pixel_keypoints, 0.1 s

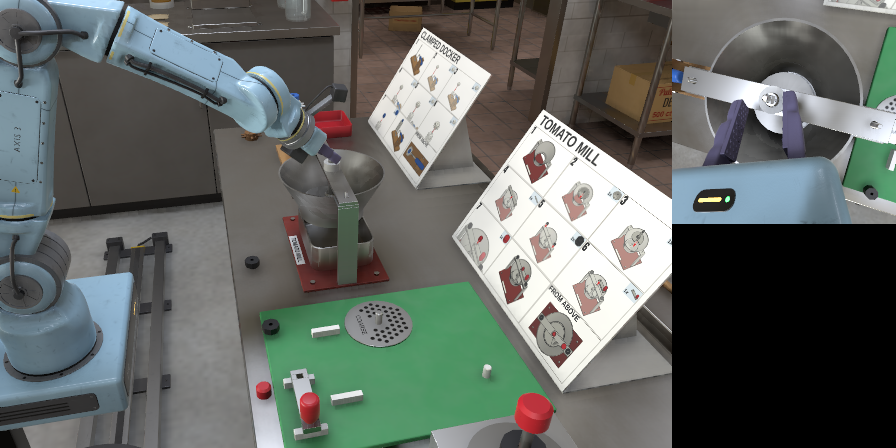R -7 -121 1046, 59 37 72, 58 43 -69, 39. Base. Camera 660, 0 -85 -53

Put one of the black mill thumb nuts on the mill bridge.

R444324473475369479497385481
